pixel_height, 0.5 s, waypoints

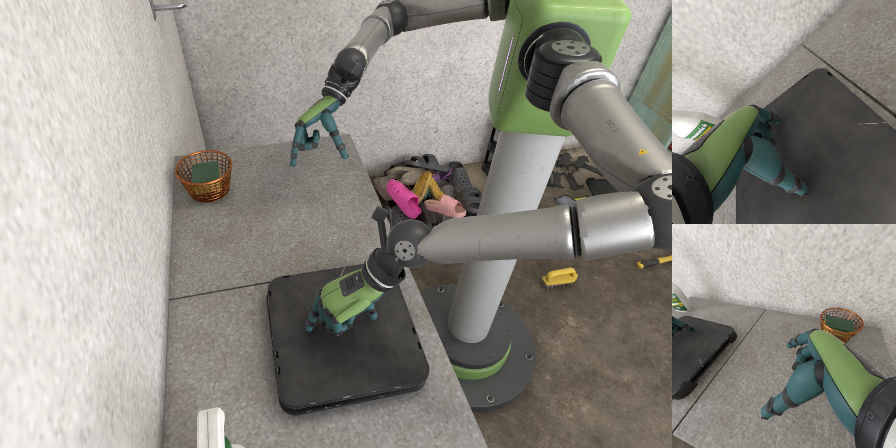R -43 621 853, 14 80 -59, -97 -1 -23, 72, tips 16 -12 123, 15 105 123, 6 44 74, -10 40 66, -22 39 59. L 5 713 485, 0 100 0, 98 0 21, 73, tips 15 13 123, 15 -107 123, 6 -44 74, -9 -40 67, -21 -39 60. Camera 763, 0 70 72, 100 1 0

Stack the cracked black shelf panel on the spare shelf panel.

R317157142501499500499i500500500m500500500r500500500l500500500 L356303116500498500499t499499500i500500500m501500501r500500500l500500501
